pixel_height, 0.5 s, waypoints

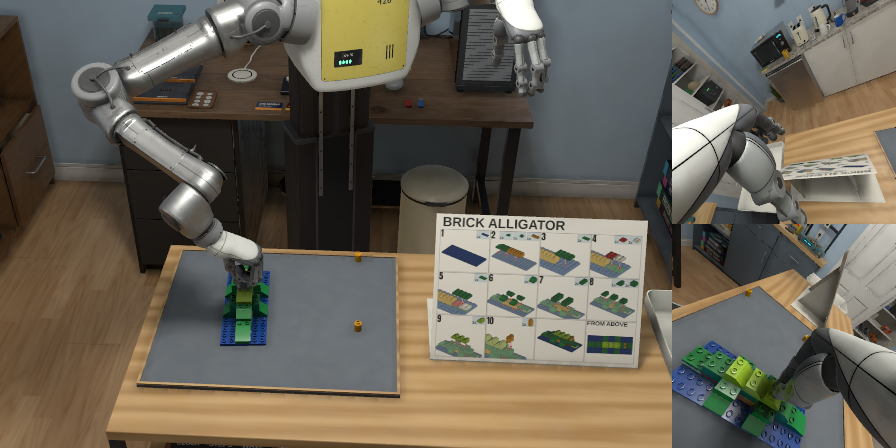R -188 1129 1351, -1 100 0, 100 1 3, 0, tips 17 44 135, 18 56 136, 7 47 77, -11 44 68. L 326 671 1411, 0 100 0, -36 0 93, 104, tips 9 10 133, 25 -112 135, 6 -113 135, -11 -113 131. Base. Camera 1222, 0 58 81, 100 -1 0

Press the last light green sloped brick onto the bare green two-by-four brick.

R243280099499500499500t501511496i502489496m500501496r500501496 L508073552500500500500 B500500500
